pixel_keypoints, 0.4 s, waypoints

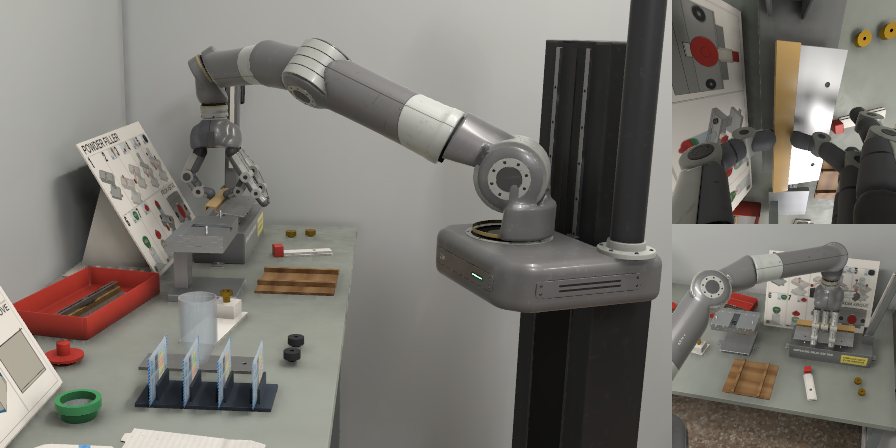R -257 -59 1935, 4 98 22, 100 -3 -6, 16, tips 0 -22 158, 30 94 176, 0 18 160, -30 102 174. Base. Camera 493, 2 -98 -22

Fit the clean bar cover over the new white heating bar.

R376389501379468501389468501t500506497i500500500m500487493r500506496
